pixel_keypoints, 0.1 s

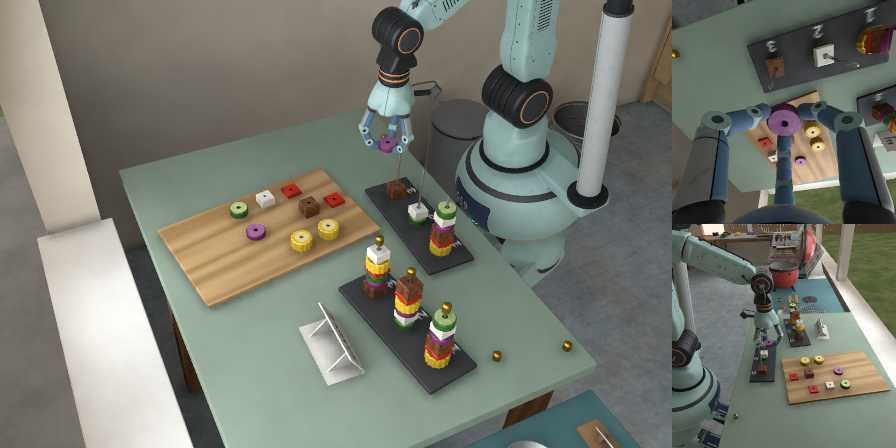R 109 -171 1464, -2 73 69, -33 64 -69, 35, tips 0 -25 146, 22 13 146, -22 13 146. Base. Camera 1054, 2 -73 -69

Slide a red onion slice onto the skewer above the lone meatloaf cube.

R567292508565357504560373511t500509497i488492495m511492495 B500500500
